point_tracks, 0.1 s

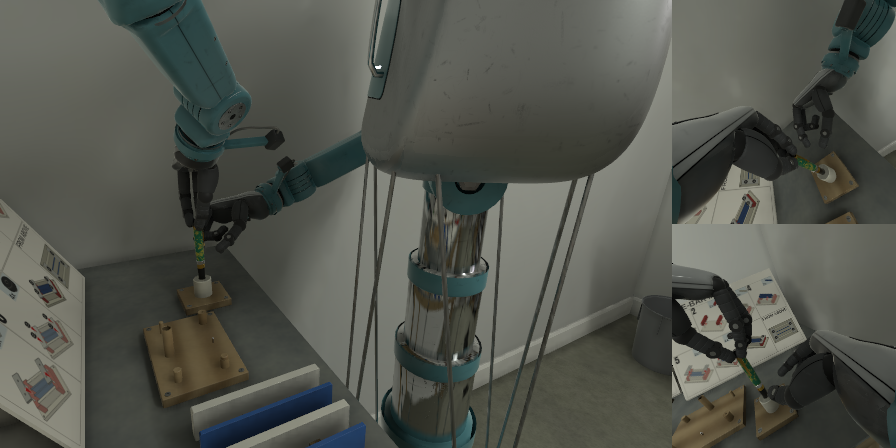R -213 35 708, -14 72 -68, -99 -8 12, 9, tips 15 30 124, 15 64 125, 7 43 74. L -216 -8 643, -12 93 35, 58 35 -73, 2, tips 15 -36 124, 24 -53 125, 7 -54 125. Base. Camera 1157, 3 -94 -33
0: (232.3, 196.4, 0.790)
1: (218.5, 244.5, 0.707)
2: (202.3, 243.0, 0.710)
3: (0.015, 0.030, 0.124)
4: (0.015, 0.064, 0.125)
5: (0.007, 0.043, 0.074)
10: (195.6, 140.7, 0.601)
11: (198.0, 220.4, 0.635)
12: (193.3, 215.5, 0.651)
13: (0.015, -0.036, 0.124)
14: (0.024, -0.053, 0.125)
15: (0.007, -0.054, 0.125)
base: (0.000, 0.000, 0.000)

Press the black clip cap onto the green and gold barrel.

3: (0.016, 0.030, 0.124)
10: (195.6, 141.1, 0.601)
11: (197.9, 220.5, 0.636)
12: (193.5, 216.0, 0.651)
13: (0.015, -0.048, 0.120)
14: (0.022, -0.047, 0.123)
15: (0.006, -0.046, 0.122)
